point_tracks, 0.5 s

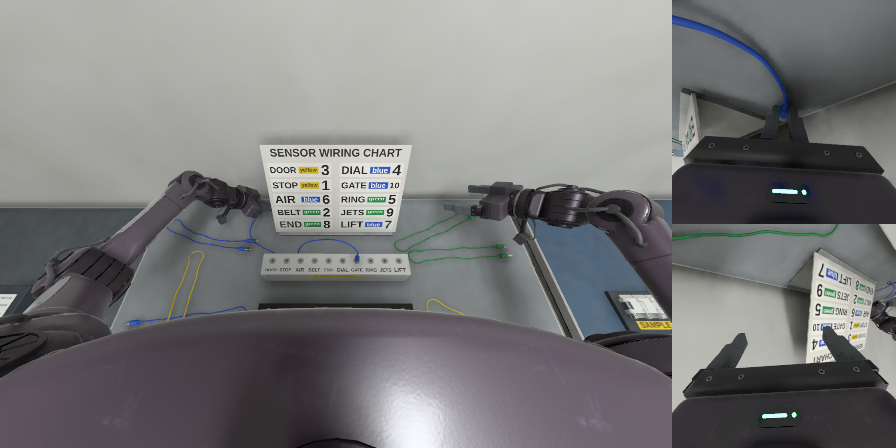R 347 -74 619, -55 -21 81, -79 45 -42, 110. L -253 -65 834, 46 11 88, -60 -70 40, 13. Base. Head 0 60. Camera 708, 0 -49 -87
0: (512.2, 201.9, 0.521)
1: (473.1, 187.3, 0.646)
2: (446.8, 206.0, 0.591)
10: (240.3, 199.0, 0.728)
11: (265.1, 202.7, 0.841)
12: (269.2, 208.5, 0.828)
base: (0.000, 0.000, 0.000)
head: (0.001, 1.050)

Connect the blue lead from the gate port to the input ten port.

0: (512.1, 201.8, 0.521)
1: (473.0, 187.3, 0.646)
2: (446.7, 206.0, 0.591)
10: (230.8, 183.3, 0.661)
11: (259.9, 190.8, 0.771)
12: (262.6, 194.6, 0.763)
head: (-0.001, 1.050)
